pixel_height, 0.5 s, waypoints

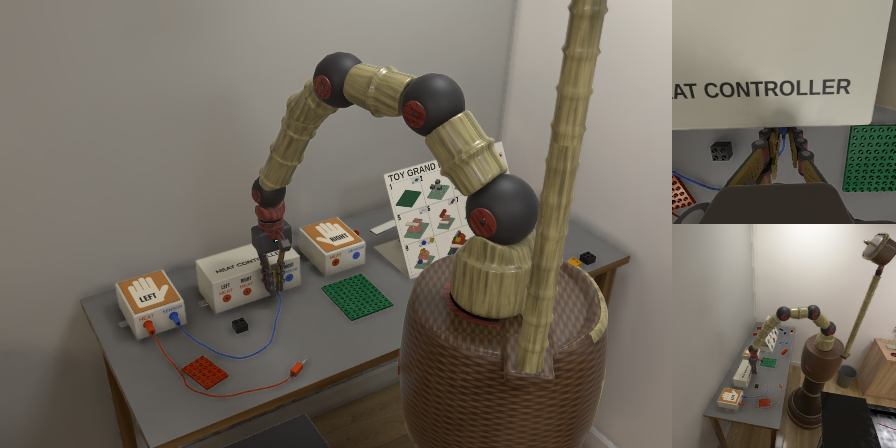R -164 1153 1580, 1 100 -2, 86 0 51, 14. Base. Camera 1207, 0 52 85, 100 0 0

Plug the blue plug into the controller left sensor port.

R274283055501500500518 B500500500
